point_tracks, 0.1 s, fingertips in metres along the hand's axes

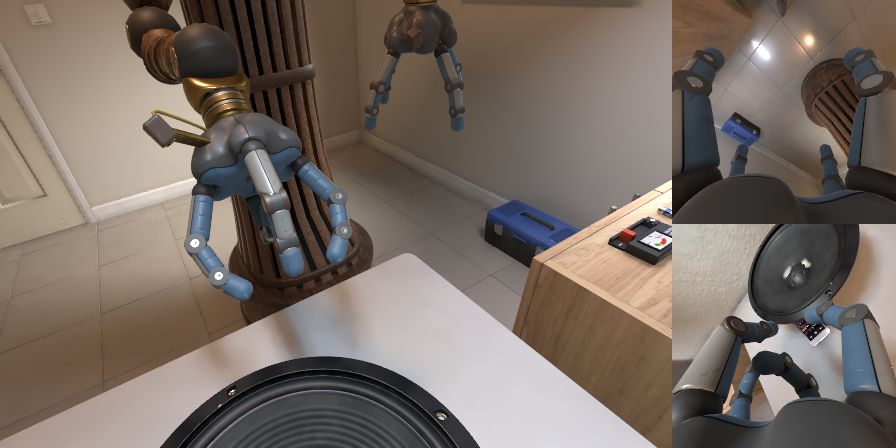R -51 44 396, 40 89 -24, -20 34 92, 0, tips 0 -25 179, 52 0 179, 0 -26 114, -52 0 179. L 161 -232 738, 8 82 57, -86 34 -37, 195, tips 0 110 179, 110 0 179, 0 -110 179, -110 0 179. Camera 460, -8 -82 -56
0: (249.3, 168.8, 0.425)
1: (288.4, 261.8, 0.387)
2: (286.8, 266.2, 0.406)
3 thumb: (0.000, -0.025, 0.179)
4 index: (0.052, 0.000, 0.179)
5 middle: (0.000, -0.026, 0.114)
6 ring: (-0.052, 0.000, 0.179)
10: (418.2, 40.8, 0.670)
11: (370.8, 119.8, 0.698)
12: (455.6, 95.2, 0.778)
13 thumb: (0.000, 0.110, 0.179)
14 index: (0.110, 0.000, 0.179)
15 middle: (0.000, -0.110, 0.179)
16 ring: (-0.110, 0.000, 0.179)

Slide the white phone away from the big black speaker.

0: (243.4, 170.3, 0.418)
1: (287.7, 263.7, 0.385)
2: (285.3, 268.0, 0.403)
5 middle: (0.000, -0.026, 0.113)
10: (418.3, 40.7, 0.670)
11: (370.9, 119.6, 0.698)
12: (455.7, 95.2, 0.778)
